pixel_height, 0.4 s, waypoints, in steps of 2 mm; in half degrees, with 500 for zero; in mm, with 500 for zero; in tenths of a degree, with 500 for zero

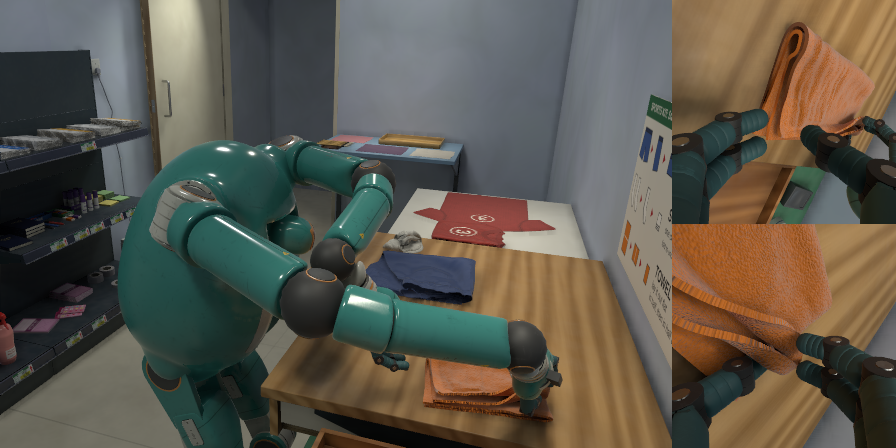R 372 574 804, 43 70 57, 42 -71 56, 18, tips 0 -19 145, 12 17 147, -12 17 146. L 145 527 834, 60 79 12, 77 -61 16, 24, tips 0 21 146, 12 -20 147, -12 -20 146. Base. Camera 1476, 1 33 94, 100 -3 0

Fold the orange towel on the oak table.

R537399459500500500510t500495500i500505500m500506500 L409351474500500500501t500500500i500499499m500500500 B500500500
